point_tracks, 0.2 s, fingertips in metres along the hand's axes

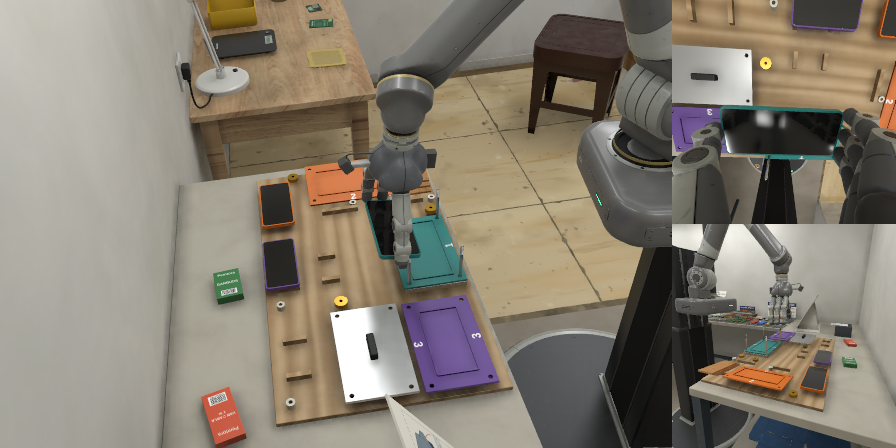R 101 -5 1232, -2 75 66, -14 -66 74, 152, tips 0 -93 175, 30 85 178, 0 86 178, -30 86 178. Base. Camera 966, -7 -76 -65
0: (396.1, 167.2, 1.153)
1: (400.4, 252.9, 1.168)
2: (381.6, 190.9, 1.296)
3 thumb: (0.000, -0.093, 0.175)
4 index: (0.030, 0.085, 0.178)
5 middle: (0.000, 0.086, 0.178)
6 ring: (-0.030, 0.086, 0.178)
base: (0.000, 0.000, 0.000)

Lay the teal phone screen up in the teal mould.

0: (410.1, 155.5, 1.177)
1: (416.6, 236.9, 1.199)
2: (397.8, 181.1, 1.317)
3 thumb: (0.000, -0.079, 0.180)
4 index: (0.030, 0.077, 0.180)
5 middle: (0.000, 0.078, 0.180)
6 ring: (-0.030, 0.079, 0.181)
